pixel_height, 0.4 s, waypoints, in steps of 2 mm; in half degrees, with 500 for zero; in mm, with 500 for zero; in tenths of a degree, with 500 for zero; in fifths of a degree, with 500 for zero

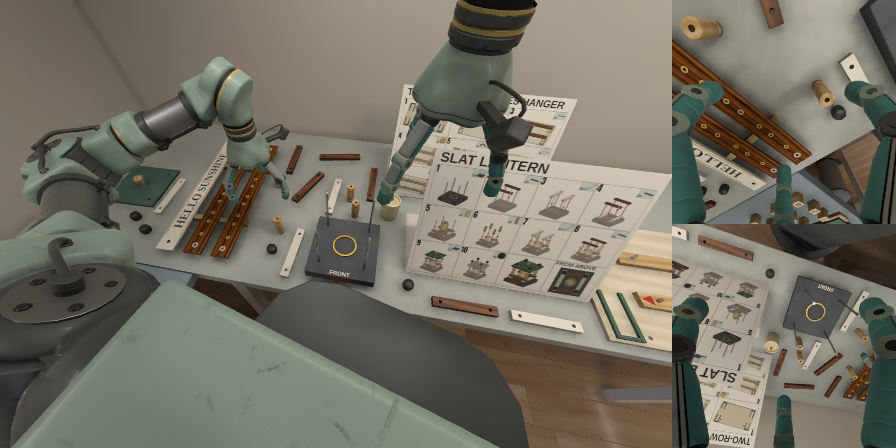R 129 233 261, 0 100 0, -91 0 41, 142, tips 0 -82 147, 71 41 147, -71 41 147. L -190 448 439, 0 100 -1, 92 0 -38, 122, tips 0 69 147, 60 -34 147, -60 -34 147. Base. Head 24 54. Camera 1376, 0 81 59, 100 0 0

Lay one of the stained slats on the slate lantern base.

R428169572500500500500 L292176439501516500472t500491500i484509500m516509500
